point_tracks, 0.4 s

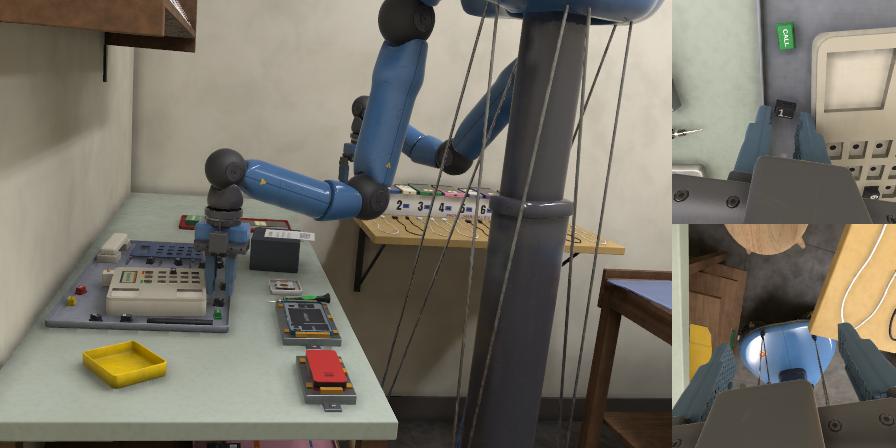R 63 -111 2026, -8 97 21, 82 -5 57, 94. L -217 119 1300, -8 98 21, -100 -9 2, 24. Base. Camera 441, 8 -97 -21
0: (360.5, 143.9, 2.002)
1: (340.7, 185.3, 1.994)
2: (372.2, 184.6, 2.059)
10: (222.2, 223.9, 1.275)
11: (207.5, 285.3, 1.300)
12: (230.9, 287.4, 1.299)
base: (0.000, 0.000, 0.000)

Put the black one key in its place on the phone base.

10: (222.4, 227.6, 1.279)
11: (207.8, 288.7, 1.305)
12: (231.0, 291.0, 1.303)
